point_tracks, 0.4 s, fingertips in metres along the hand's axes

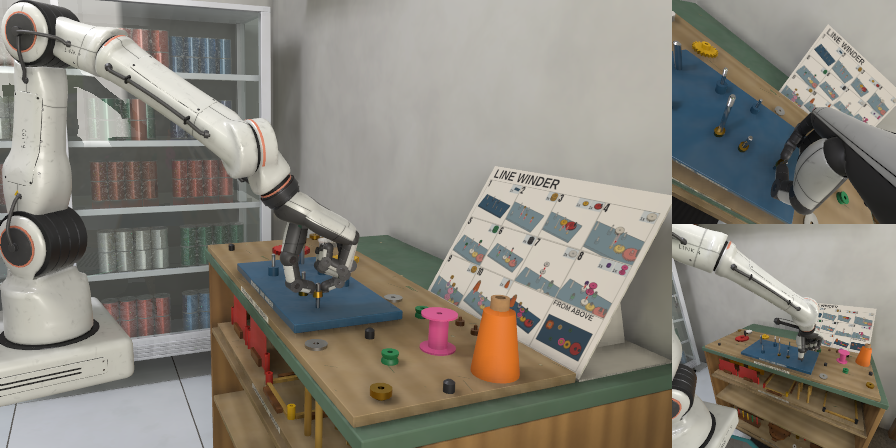R -28 123 1051, -3 98 20, 92 -5 38, 2, tips 24 48 155, 26 79 157, 9 64 90, -15 61 80, -31 59 72. Base. Camera 389, 2 -98 -20
0: (320.6, 226.1, 1.027)
1: (313.2, 293.8, 1.046)
2: (324.9, 292.6, 1.055)
3 thumb: (0.024, 0.048, 0.155)
4 index: (0.026, 0.079, 0.157)
5 middle: (0.009, 0.064, 0.090)
6 ring: (-0.015, 0.061, 0.080)
7 little: (-0.031, 0.059, 0.072)
base: (0.000, 0.000, 0.000)

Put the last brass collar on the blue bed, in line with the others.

0: (320.5, 237.4, 1.031)
1: (313.7, 304.6, 1.051)
2: (324.4, 303.5, 1.058)
3 thumb: (0.025, 0.054, 0.153)
4 index: (0.027, 0.073, 0.155)
